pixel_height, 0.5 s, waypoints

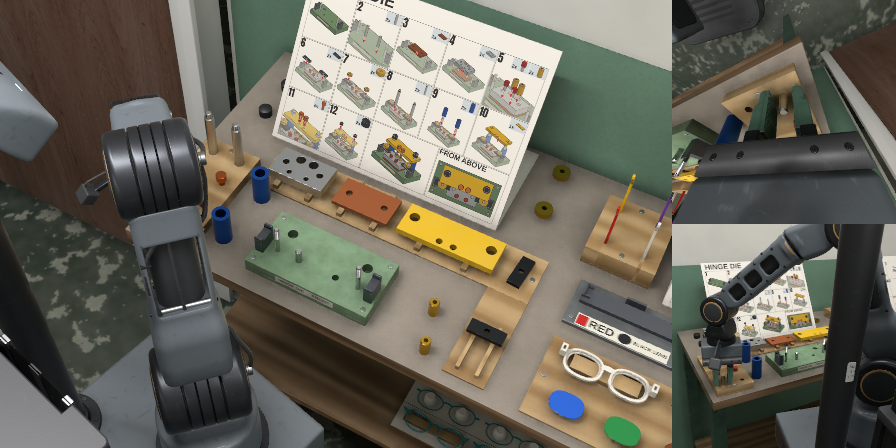R -267 1112 911, -1 100 0, -72 -1 70, 23. Base. Camera 1152, 1 78 62, 100 -1 0

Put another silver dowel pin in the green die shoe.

R155205040500500500477 B500500500
